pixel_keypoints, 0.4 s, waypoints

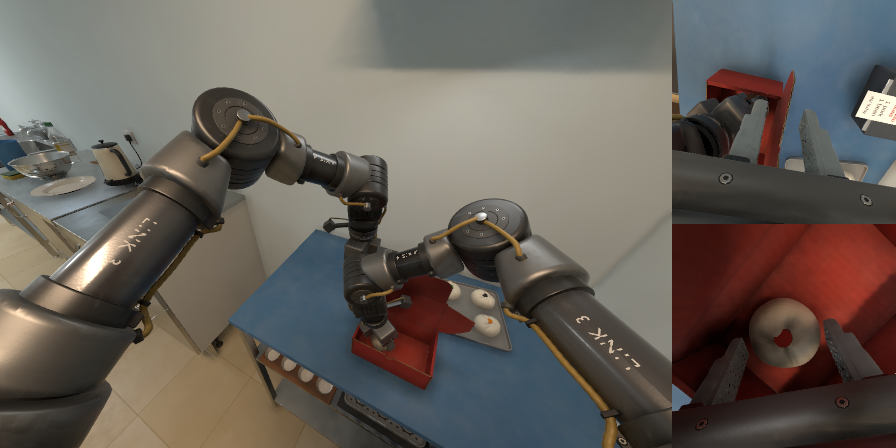R 131 315 642, 28 70 66, 46 51 -73, 71. L 64 124 616, 0 82 58, 45 -52 73, 31. Base. Camera 672, 0 -82 -58

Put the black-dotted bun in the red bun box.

R556619382549627408573676386 L525514500525557500518575500 B500500500
